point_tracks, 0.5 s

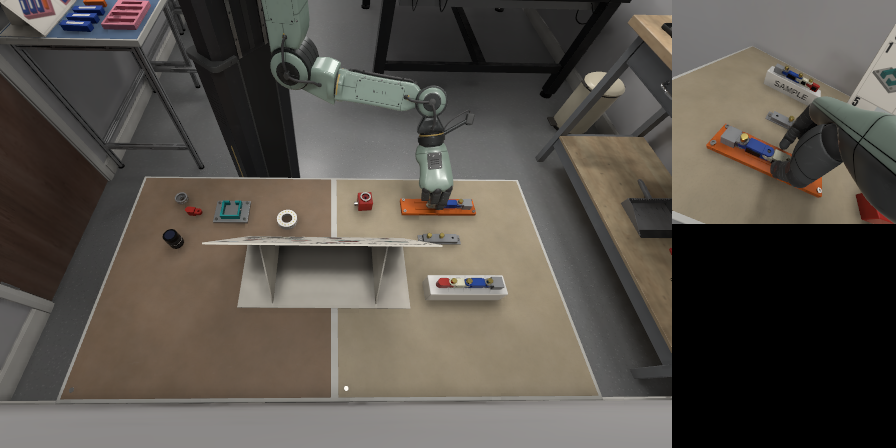R 285 -72 854, 19 51 84, -4 85 -52, 13, tips 20 35 149, 20 79 150, 8 54 76, -14 51 68. Base. Camera 741, 2 -50 -86
0: (440.7, 169.4, 0.754)
1: (435.5, 193.0, 0.862)
2: (437.1, 202.4, 0.846)
3: (0.020, 0.035, 0.149)
4: (0.020, 0.079, 0.150)
5: (0.008, 0.054, 0.076)
6: (-0.014, 0.051, 0.068)
base: (0.000, 0.000, 0.000)

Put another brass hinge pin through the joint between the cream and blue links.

0: (465.0, 186.5, 0.696)
1: (442.8, 210.9, 0.805)
2: (445.2, 220.9, 0.788)
3: (0.020, 0.034, 0.149)
5: (0.008, 0.053, 0.087)
6: (-0.014, 0.049, 0.079)
